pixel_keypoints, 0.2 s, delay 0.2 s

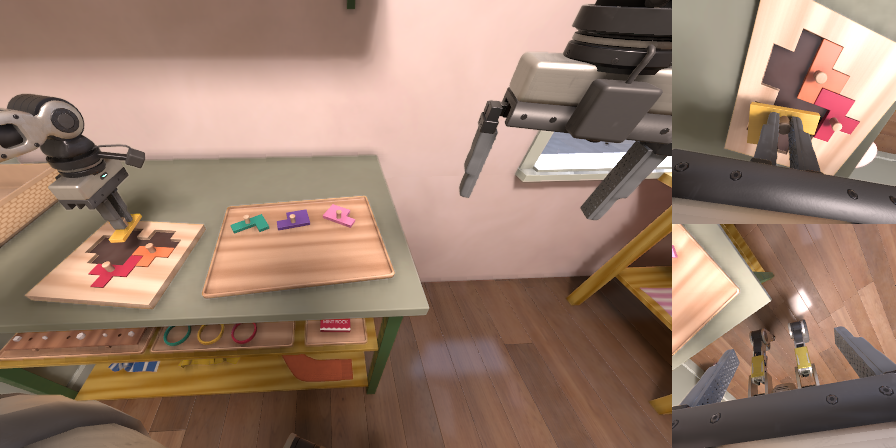R 204 -32 268, 0 74 68, 95 21 -23, 110. L -446 -8 525, -4 74 68, 6 68 -73, 13. Base. Camera 1251, 0 -74 -68

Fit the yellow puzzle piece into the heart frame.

L248439548278515546287502536
